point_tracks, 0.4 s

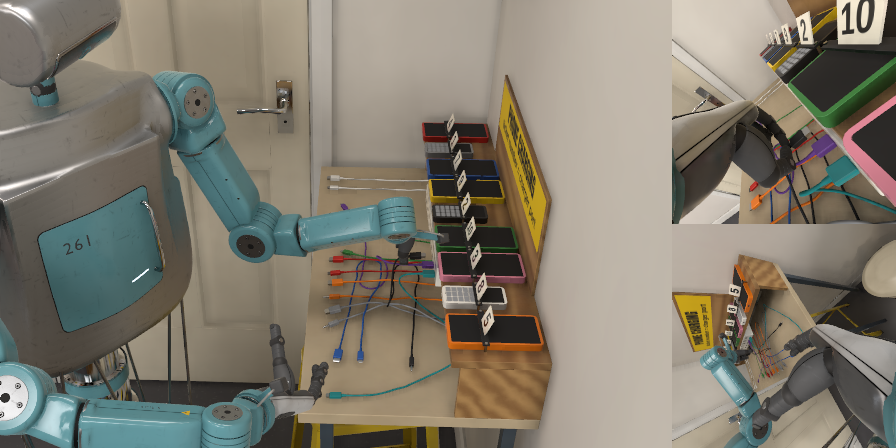R -58 199 1260, 8 -72 69, 58 60 55, 96, tips 15 -12 123, 21 106 124, 4 106 125. L 141 69 1673, 6 76 65, -3 65 -76, 0, tips 17 -38 107, 20 -51 109, 7 -45 63. Base. Camera 1072, 0 -83 -56
0: (288.5, 418.2, 1.177)
1: (274.6, 330.8, 1.228)
2: (319.7, 368.8, 1.292)
3: (0.015, -0.012, 0.123)
4: (0.021, 0.106, 0.124)
5: (0.004, 0.106, 0.125)
10: (402.6, 212.0, 1.596)
11: (403.1, 259.7, 1.666)
12: (402.7, 253.2, 1.681)
13: (0.017, -0.038, 0.107)
14: (0.020, -0.051, 0.109)
15: (0.007, -0.045, 0.063)
base: (0.000, 0.000, 0.000)

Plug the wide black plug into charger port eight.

0: (288.5, 418.0, 1.177)
1: (274.6, 330.6, 1.228)
2: (319.7, 368.6, 1.292)
10: (407.6, 212.9, 1.594)
11: (406.3, 260.3, 1.665)
12: (405.9, 253.5, 1.681)
13: (0.019, -0.047, 0.102)
14: (0.021, -0.043, 0.103)
